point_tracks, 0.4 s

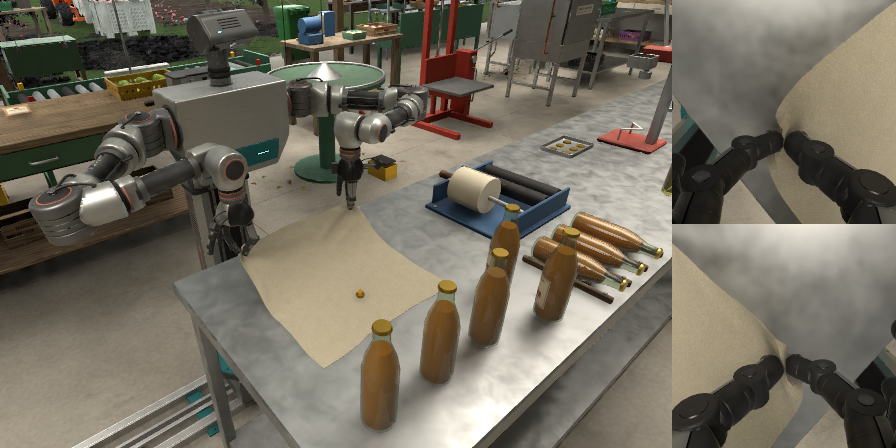R -240 65 1140, 4 85 52, -95 -13 27, 0, tips 0 -9 145, 23 78 145, 0 8 147, -23 78 145. L 42 -64 1341, 1 86 51, 12 50 -86, 0, tips 0 9 145, 23 -80 144, 0 -8 147, -23 -79 145. Base. Camera 742, -2 -86 -51
0: (233.4, 207.6, 1.077)
1: (244.2, 249.1, 1.137)
2: (237.2, 248.0, 1.142)
3: (0.000, -0.009, 0.145)
4: (0.023, 0.078, 0.145)
5: (0.000, 0.008, 0.147)
6: (-0.023, 0.078, 0.145)
10: (349.0, 164.5, 1.280)
11: (349.4, 203.2, 1.332)
12: (348.4, 200.2, 1.349)
13: (0.000, 0.009, 0.145)
14: (0.023, -0.080, 0.144)
15: (0.000, -0.008, 0.147)
16: (-0.023, -0.079, 0.145)
base: (0.000, 0.000, 0.000)

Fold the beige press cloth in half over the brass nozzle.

0: (230.0, 190.3, 1.052)
1: (241.5, 233.7, 1.112)
2: (235.1, 232.0, 1.120)
3: (0.000, 0.001, 0.141)
5: (0.000, -0.008, 0.140)
10: (349.3, 148.9, 1.257)
11: (350.0, 189.0, 1.308)
12: (347.7, 186.2, 1.325)
13: (0.000, -0.001, 0.141)
14: (0.023, -0.079, 0.144)
15: (0.000, 0.008, 0.140)
